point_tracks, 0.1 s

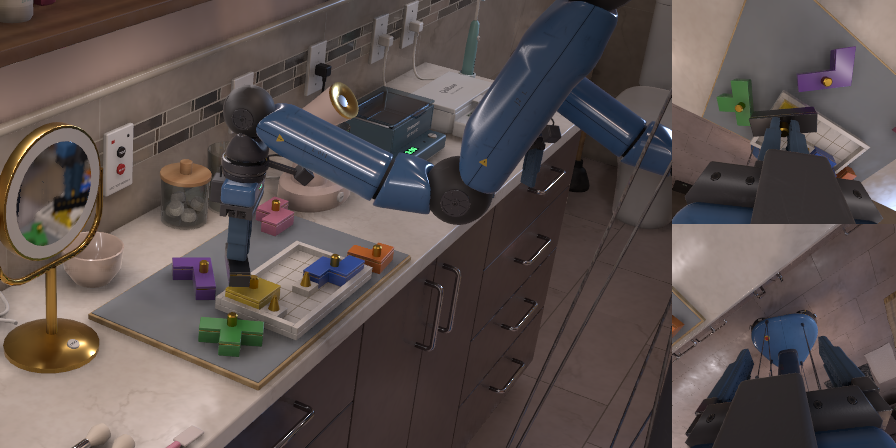R 308 -72 2001, -10 89 44, 78 -20 59, 94. L -148 37 1703, -11 89 44, 12 -43 90, 14. Base. Camera 1783, 10 -89 -44
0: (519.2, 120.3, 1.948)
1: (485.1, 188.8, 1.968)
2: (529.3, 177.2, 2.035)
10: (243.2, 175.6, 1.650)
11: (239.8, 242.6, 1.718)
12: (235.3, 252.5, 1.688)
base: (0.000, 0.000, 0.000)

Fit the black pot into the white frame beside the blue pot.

0: (519.3, 120.3, 1.948)
1: (485.1, 188.8, 1.968)
2: (529.3, 177.2, 2.035)
10: (278.1, 175.1, 1.668)
11: (275.4, 243.8, 1.729)
12: (269.3, 248.8, 1.712)
